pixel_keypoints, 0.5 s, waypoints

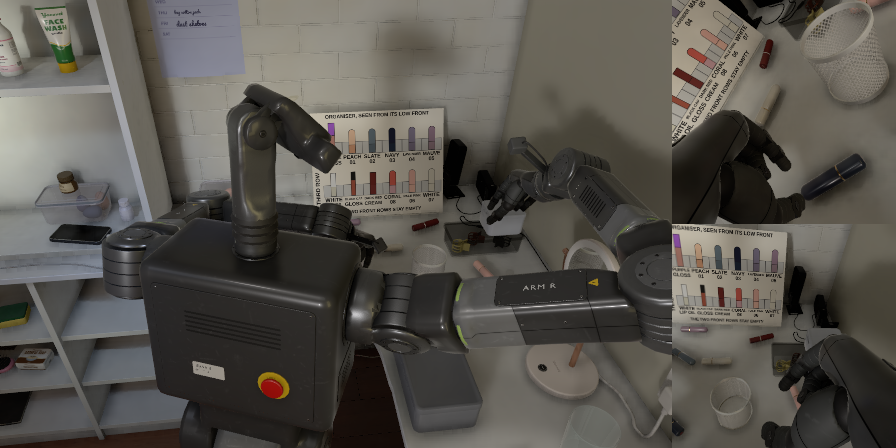R 314 -26 1033, -48 63 61, 26 -56 79, 20, tips 15 22 124, 15 71 125, 6 44 74, -10 40 66, -21 39 60. L 59 111 1219, 0 81 59, -53 50 -69, 14, tips 15 -26 124, 16 -66 125, 6 -44 75, -10 -40 66, -21 -39 59. Base. Camera 862, -1 -82 -58

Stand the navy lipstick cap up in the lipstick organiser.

R697418499654490498654471502t501500500i500500500m500499501r500500500l500500500 L520509508514576505523561509t500504500i500495500m500500500r500500500l500500500 B500499500
